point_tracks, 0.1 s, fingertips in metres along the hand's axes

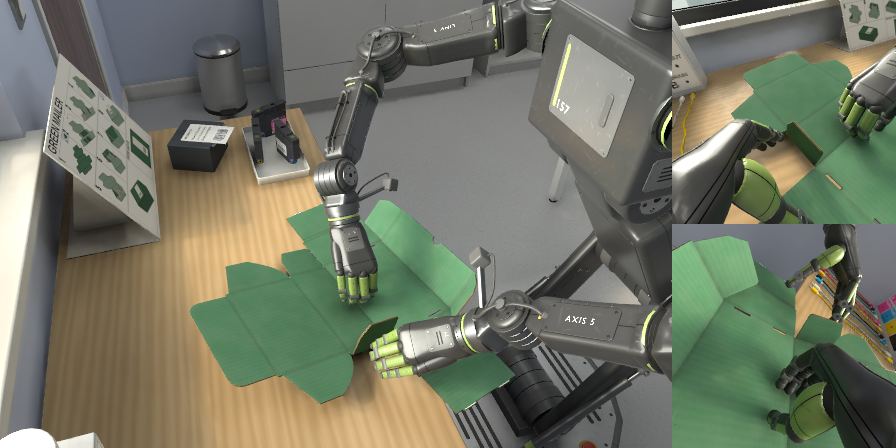R 49 123 1100, 1 75 67, 31 63 -71, 26, tips 14 24 124, 21 64 125, 4 65 125, -13 67 121, -28 68 109. L 123 199 950, -11 35 93, 98 -13 17, 96, tips 16 11 123, 22 -105 125, 4 -106 125, -12 -107 121, -28 -105 102. Base. Camera 1641, -1 -75 -66
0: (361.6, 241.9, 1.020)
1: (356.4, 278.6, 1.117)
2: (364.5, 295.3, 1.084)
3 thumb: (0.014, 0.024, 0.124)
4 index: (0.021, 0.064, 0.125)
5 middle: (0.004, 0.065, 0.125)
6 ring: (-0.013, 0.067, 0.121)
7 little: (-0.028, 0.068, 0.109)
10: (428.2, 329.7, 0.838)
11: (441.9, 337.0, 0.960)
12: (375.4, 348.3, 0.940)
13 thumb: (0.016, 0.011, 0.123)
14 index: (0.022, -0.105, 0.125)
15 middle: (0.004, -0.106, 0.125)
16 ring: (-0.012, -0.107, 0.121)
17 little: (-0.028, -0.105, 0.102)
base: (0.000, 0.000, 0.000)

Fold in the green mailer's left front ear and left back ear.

0: (362.7, 246.0, 1.029)
1: (359.1, 284.9, 1.120)
2: (365.1, 297.1, 1.096)
3 thumb: (0.015, 0.028, 0.125)
4 index: (0.021, 0.066, 0.125)
7 little: (-0.028, 0.069, 0.109)
10: (433.8, 345.9, 0.816)
11: (446.8, 349.6, 0.938)
12: (379.0, 361.6, 0.918)
13 thumb: (0.015, 0.012, 0.123)
14 index: (0.022, -0.106, 0.124)
15 middle: (0.004, -0.107, 0.125)
16 ring: (-0.013, -0.107, 0.122)
